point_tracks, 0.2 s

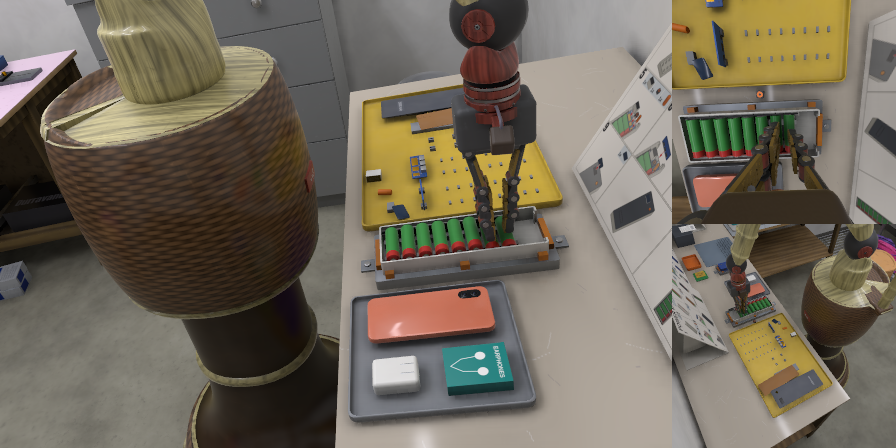R 217 -6 801, 19 79 58, 98 -13 -15, 13. Camera 1314, -19 -79 -58
0: (493.2, 139.9, 0.731)
1: (484.3, 219.9, 0.803)
2: (509.7, 216.6, 0.798)

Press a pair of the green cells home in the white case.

0: (492.3, 143.3, 0.735)
1: (483.2, 222.7, 0.807)
2: (508.9, 219.4, 0.802)
